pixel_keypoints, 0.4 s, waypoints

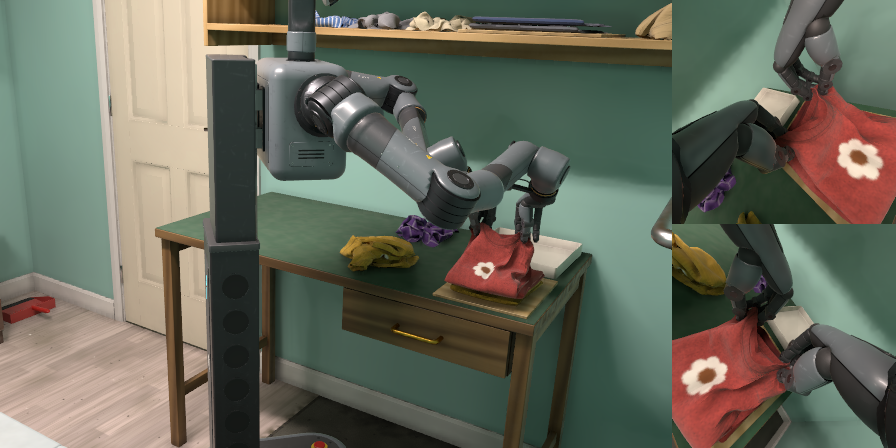R 450 33 1597, -2 96 29, 8 -29 95, 0, tips 17 46 121, 25 60 125, 6 58 124, -13 53 121. L 355 14 1656, -3 95 30, -87 13 -48, 0, tips 19 -40 122, 25 -59 126, 6 -55 124, -13 -50 121. Base. Camera 637, 3 -96 -29

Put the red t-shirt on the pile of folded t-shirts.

R693461517688533517687529517t504521489i499482493m500492496r500500500 L648450517642519517646518515t502474488i498522491m500507497r500500500
